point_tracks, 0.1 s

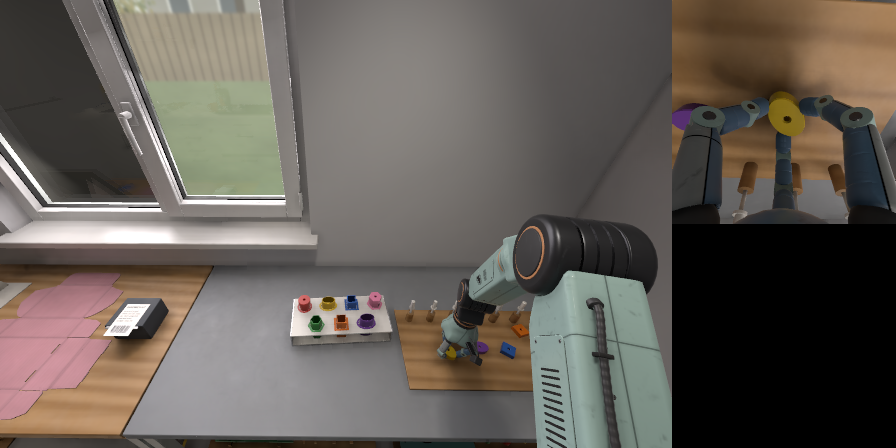R 346 381 776, 0 81 58, -88 -28 38, 36, tips 0 -25 146, 22 13 146, -25 13 146. Base. Camera 799, 0 -81 -58
0: (460.3, 325.6, 0.707)
1: (458.8, 352.9, 0.766)
2: (439.2, 344.3, 0.787)
3: (0.000, -0.025, 0.146)
4: (0.022, 0.013, 0.146)
5: (-0.025, 0.013, 0.146)
base: (0.000, 0.000, 0.000)

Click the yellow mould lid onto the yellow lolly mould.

0: (450.0, 317.3, 0.703)
1: (446.7, 343.8, 0.766)
2: (432.4, 338.3, 0.780)
3: (0.000, -0.021, 0.144)
4: (0.016, 0.009, 0.143)
5: (-0.019, 0.011, 0.144)
